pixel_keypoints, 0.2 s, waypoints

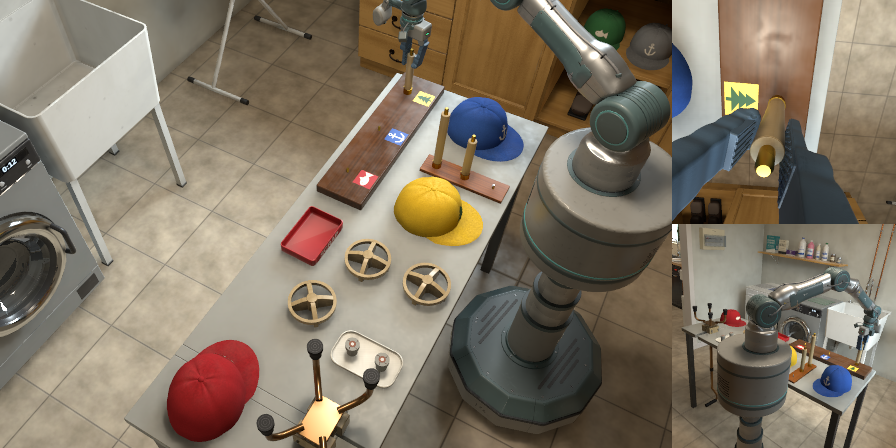R 224 -512 1979, 0 62 78, -75 -52 41, 24. Base. Camera 1422, 0 -61 -80

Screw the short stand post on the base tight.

R575204501573256503571250499 B500500500
